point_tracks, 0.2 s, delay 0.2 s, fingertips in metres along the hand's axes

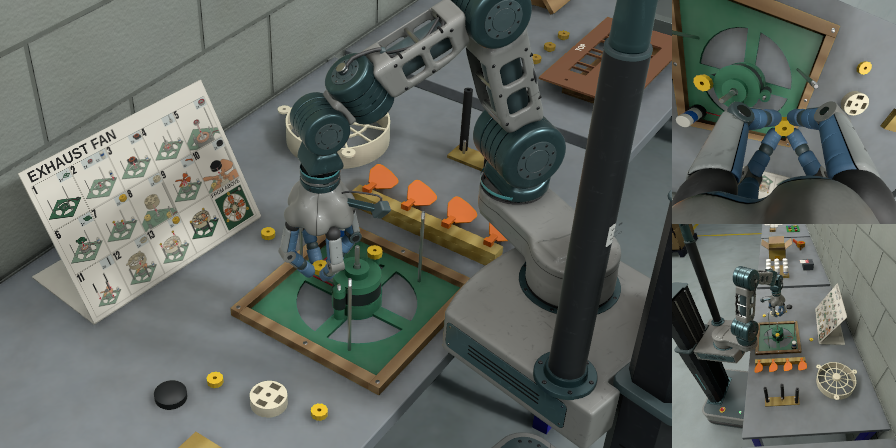R -24 63 1647, 0 78 62, -91 26 -33, 19, tips 0 -18 156, 19 0 156, 0 19 156, -19 0 156. Base. Camera 2024, 0 -78 -63
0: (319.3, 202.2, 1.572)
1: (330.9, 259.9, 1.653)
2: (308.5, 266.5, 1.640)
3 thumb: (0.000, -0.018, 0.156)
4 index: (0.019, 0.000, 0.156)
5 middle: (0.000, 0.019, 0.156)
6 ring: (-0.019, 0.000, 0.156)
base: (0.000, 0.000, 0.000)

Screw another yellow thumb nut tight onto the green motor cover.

0: (337.4, 203.7, 1.607)
1: (344.2, 260.6, 1.687)
2: (331.6, 265.6, 1.678)
3 thumb: (0.000, -0.008, 0.151)
4 index: (0.002, 0.000, 0.147)
5 middle: (0.000, 0.003, 0.147)
6 ring: (-0.002, 0.000, 0.147)
